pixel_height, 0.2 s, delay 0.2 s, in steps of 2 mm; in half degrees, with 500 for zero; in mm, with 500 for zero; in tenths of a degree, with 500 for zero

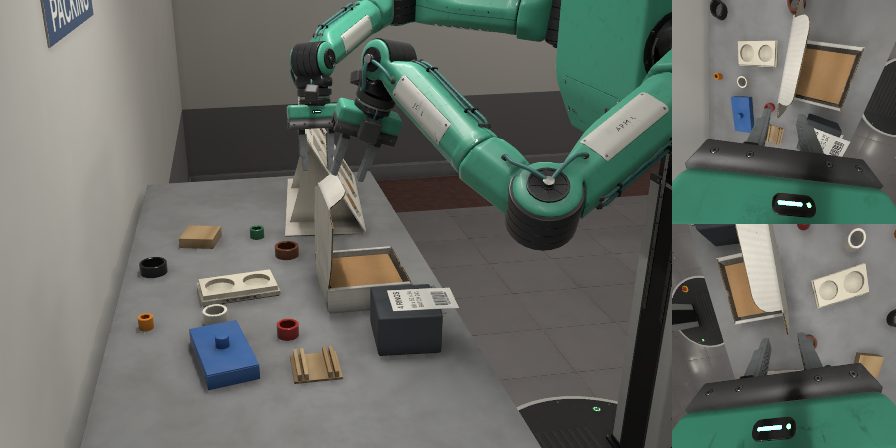R -45 461 1451, 3 97 -23, -99 -1 -16, 40. L 16 414 1262, -33 94 10, 94 31 17, 39. Base. Camera 1494, -1 38 93, 100 2 0

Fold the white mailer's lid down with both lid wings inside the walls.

R316163517500500500500 L331202518516504470500
